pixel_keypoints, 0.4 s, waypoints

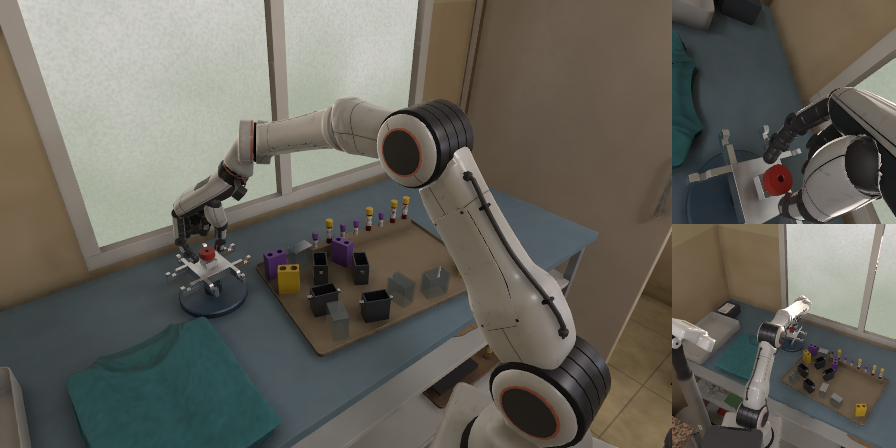R -298 60 993, -1 84 55, -100 -1 1, 10, tips -1 44 177, 42 89 178, 9 63 98, -14 58 88, -31 58 80. Base. Camera 709, 1 -85 -52

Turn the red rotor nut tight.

R361470500375536500366537500t511511500i494487498m500500499l500500500 B500500500
